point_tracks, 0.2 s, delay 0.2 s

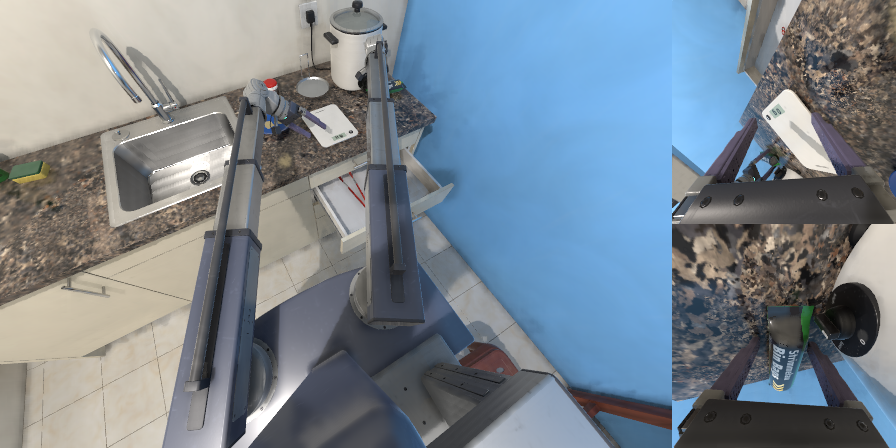R 205 -622 1055, 27 10 96, -33 -93 19, 70. L -79 -355 867, 70 20 69, -71 8 70, 80. Camera 973, 0 -46 -89
0: (376.8, 69.4, 0.940)
1: (382.9, 96.7, 1.047)
2: (375.8, 80.8, 1.064)
10: (287.5, 112.7, 0.784)
11: (305.9, 134.2, 0.902)
12: (322.9, 124.4, 0.832)

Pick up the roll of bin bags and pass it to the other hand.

0: (376.9, 69.3, 0.941)
1: (380.6, 91.3, 1.053)
2: (378.1, 85.8, 1.059)
10: (287.5, 112.7, 0.784)
11: (305.9, 134.2, 0.902)
12: (323.0, 124.4, 0.832)
